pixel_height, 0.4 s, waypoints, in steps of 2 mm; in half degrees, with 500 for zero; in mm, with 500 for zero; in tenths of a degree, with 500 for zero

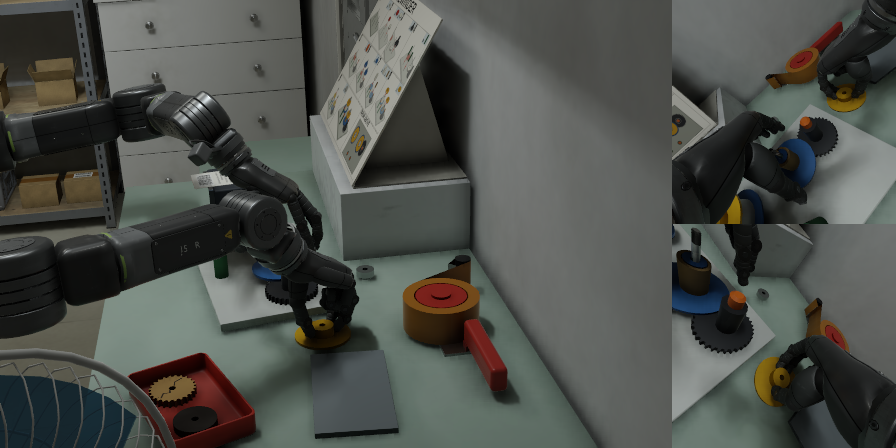R -49 657 1163, 0 100 0, 83 0 55, 24, tips 15 27 124, 24 66 126, 6 66 125, -10 43 56, -22 42 51. L -119 604 1324, 1 100 -9, -100 2 8, 96, tips 14 11 123, 21 -101 126, 4 -105 126, -13 -105 122, -28 -103 103. Base. Camera 1537, -2 40 92, 100 4 0

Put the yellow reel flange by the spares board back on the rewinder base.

R317300456500500500485t502515496i498490497m500495498r500500500l501499500 L267206494500503500500t500502500i500495498m500499500r500499500l500499499 B500500500
